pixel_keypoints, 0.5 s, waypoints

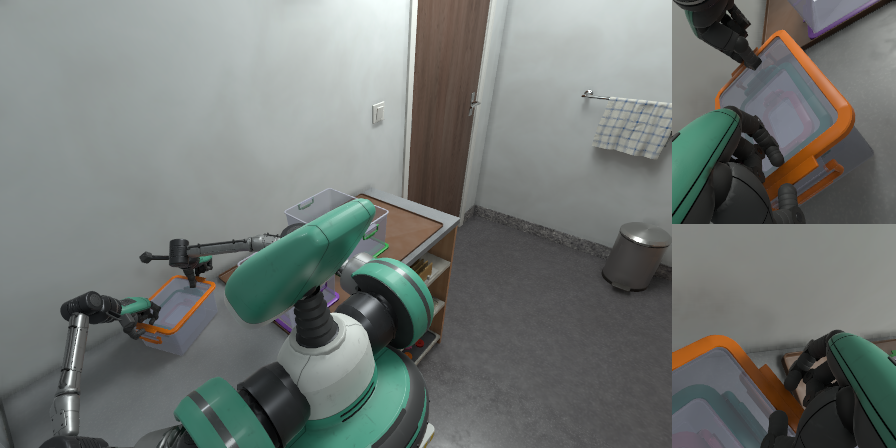R -447 182 1180, -1 83 56, -7 -56 83, 12, tips 18 28 107, 18 64 108, 6 45 62, -10 43 56, -22 42 51. L -524 293 1014, 0 82 58, -36 54 -76, 9, tips 18 -31 106, 18 -64 108, 6 -45 63, -10 -43 56, -22 -42 51. Base. Camera 866, -6 -84 -54

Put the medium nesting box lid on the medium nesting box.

R355539502362585506363579498t497505496i501492497m500500500r500500500l500500500 L298611502309661504314653497t499496498i502510495m500500500r500500500l500500500 B500500500
